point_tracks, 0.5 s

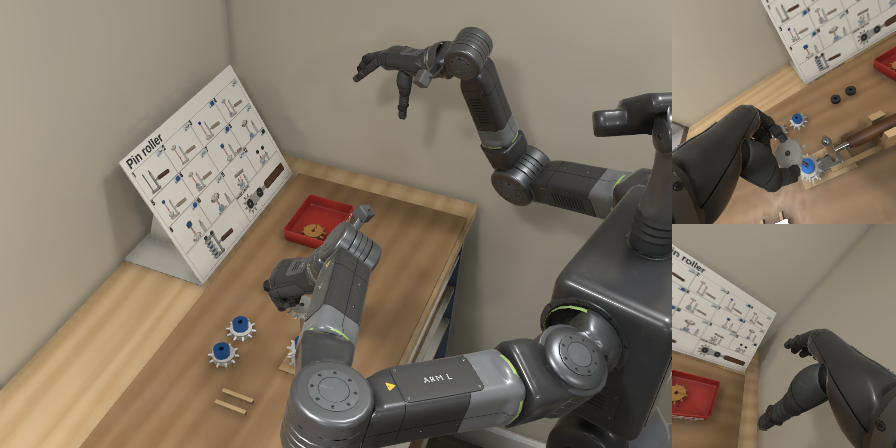R 88 -255 1509, -31 55 78, -72 -67 19, 96, tips 15 -12 123, 21 106 124, 4 106 125, -13 107 122, -28 104 102. L -60 133 1298, 5 66 75, 92 26 -29, 24, tips 16 -19 124, 15 -71 126, 7 -46 62, -10 -43 55, -22 -42 51. Base. Camera 1100, 1 -77 -64
0: (402.9, 49.3, 1.415)
1: (401.6, 112.4, 1.498)
2: (358.5, 74.9, 1.519)
3: (0.015, -0.012, 0.123)
4: (0.021, 0.106, 0.124)
5: (0.004, 0.106, 0.125)
6: (-0.013, 0.107, 0.122)
7: (-0.028, 0.104, 0.102)
10: (293.4, 257.0, 1.209)
11: (311.7, 305.4, 1.292)
12: (288.2, 297.9, 1.305)
13: (0.016, -0.019, 0.124)
14: (0.015, -0.071, 0.126)
15: (0.007, -0.046, 0.062)
16: (-0.010, -0.043, 0.055)
17: (-0.022, -0.042, 0.051)
base: (0.000, 0.000, 0.000)

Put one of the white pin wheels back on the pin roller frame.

0: (402.9, 49.3, 1.415)
1: (401.6, 112.4, 1.497)
2: (358.6, 74.9, 1.519)
10: (293.7, 262.2, 1.216)
11: (307.7, 308.7, 1.301)
12: (292.5, 303.8, 1.309)
13: (0.017, -0.031, 0.122)
14: (0.016, -0.060, 0.123)
15: (0.007, -0.045, 0.063)
17: (-0.021, -0.042, 0.051)
